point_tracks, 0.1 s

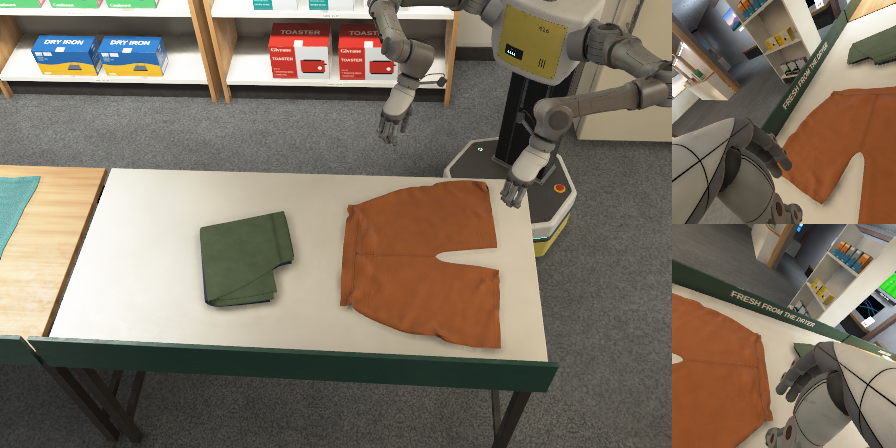R 181 -260 1967, 4 61 79, -62 64 -46, 40, tips 14 23 134, 25 79 136, 6 79 136, -11 79 131. L 479 -82 1815, 5 61 79, 62 -64 46, 40, tips 14 -23 134, 25 -79 135, 6 -79 135, -11 -79 131. Base. Camera 1693, -4 -61 -79
0: (398.6, 102.9, 1.872)
1: (403.0, 127.9, 1.981)
2: (391.3, 139.8, 1.954)
3: (0.014, 0.023, 0.134)
4: (0.025, 0.079, 0.136)
5: (0.006, 0.079, 0.136)
6: (-0.011, 0.079, 0.131)
10: (520.9, 162.1, 1.720)
11: (518.8, 185.6, 1.828)
12: (507.7, 199.4, 1.801)
13: (0.014, -0.023, 0.134)
14: (0.025, -0.079, 0.135)
15: (0.006, -0.079, 0.135)
16: (-0.011, -0.079, 0.131)
base: (0.000, 0.000, 0.000)

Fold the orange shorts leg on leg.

0: (398.6, 102.7, 1.872)
1: (403.1, 127.8, 1.981)
2: (391.3, 139.6, 1.954)
3: (0.014, 0.022, 0.134)
4: (0.025, 0.079, 0.135)
10: (520.9, 162.1, 1.720)
11: (518.8, 185.5, 1.828)
12: (507.7, 199.4, 1.801)
13: (0.014, -0.022, 0.134)
14: (0.025, -0.080, 0.135)
base: (0.017, -0.056, 0.077)
